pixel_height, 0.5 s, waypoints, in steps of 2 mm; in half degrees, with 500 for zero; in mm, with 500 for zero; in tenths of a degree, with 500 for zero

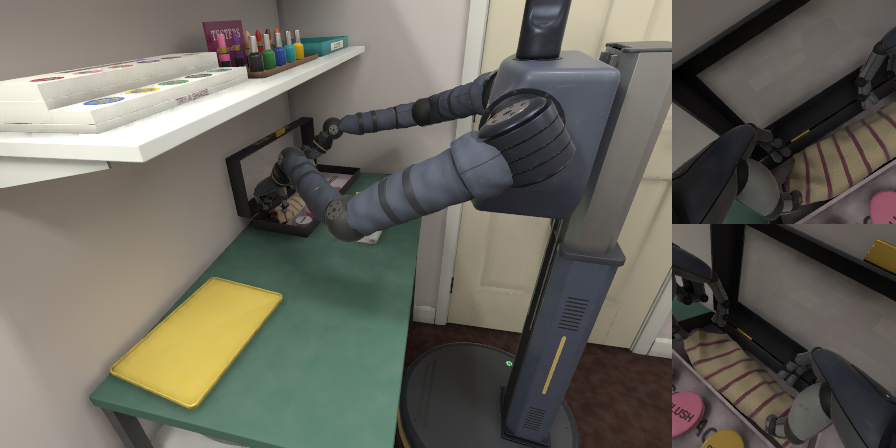R -148 504 1157, -7 96 -27, -99 -4 13, 48, tips 15 16 124, 24 79 125, 6 79 125, -10 40 64, -22 39 58. L -219 501 995, 1 98 19, 89 7 -44, 46, tips 15 -16 125, 24 -78 126, 6 -77 125, -10 -40 66, -22 -40 59. Base. Camera 1021, -3 50 87, 100 6 0

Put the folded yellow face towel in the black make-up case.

R302181264501500500497t500502500i500497500m500497500r500500501l500500501 L275203266500501501496t500497500i500504500m500503500r500500499l500500500 B500500500
